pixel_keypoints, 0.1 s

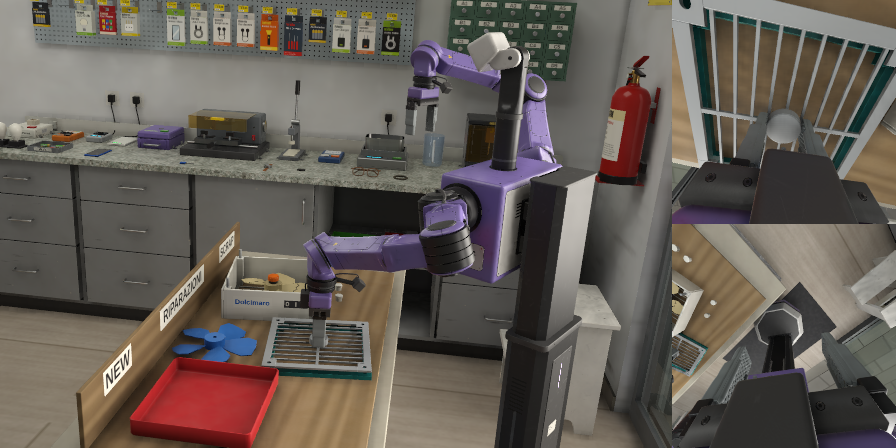R 250 -282 2012, -5 95 31, 66 -20 73, 94. L -40 264 1583, -5 95 30, 2 -30 95, 42. Base. Camera 787, 5 -95 -31

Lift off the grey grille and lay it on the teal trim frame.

R586296500572360500593354500 L484601501483664498482679505 B500500500
